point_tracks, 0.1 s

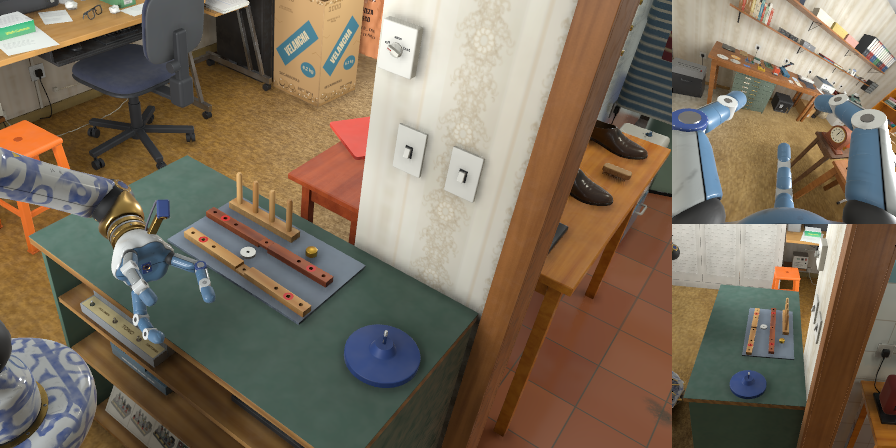R -230 118 896, 53 61 -59, -85 32 -42, 84, tips 0 -55 147, 41 24 147, -41 24 147. Base. Camera 1114, 8 -79 -61
0: (138.4, 252.9, 0.966)
1: (203.5, 294.6, 0.917)
2: (132.0, 322.9, 0.874)
3: (0.000, -0.055, 0.147)
4: (0.041, 0.024, 0.147)
5: (-0.041, 0.024, 0.147)
base: (0.000, 0.000, 0.000)

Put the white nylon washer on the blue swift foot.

0: (139.1, 252.9, 0.966)
1: (198.1, 297.1, 0.914)
2: (139.3, 320.4, 0.878)
3: (0.000, -0.047, 0.147)
4: (0.030, 0.018, 0.147)
5: (-0.030, 0.018, 0.147)
base: (0.027, -0.011, 0.025)
